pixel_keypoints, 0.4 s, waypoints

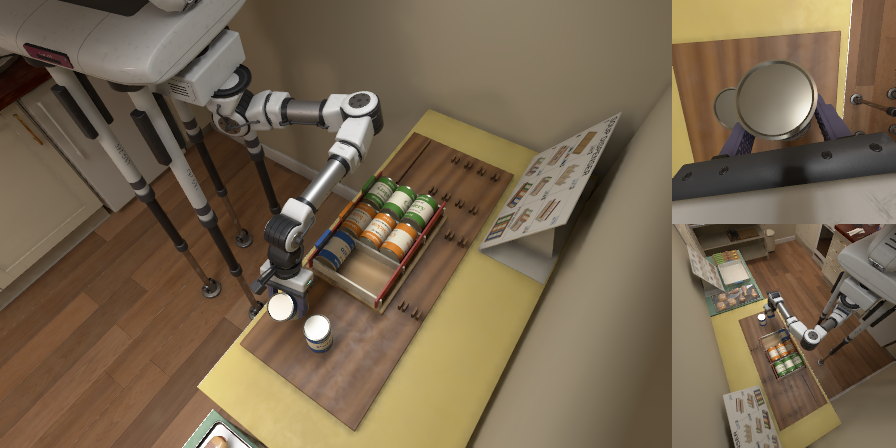R -113 194 1021, -3 78 62, -90 -29 32, 65. Base. Camera 1093, -6 -55 -83

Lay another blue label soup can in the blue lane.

R474552484499590514473572514
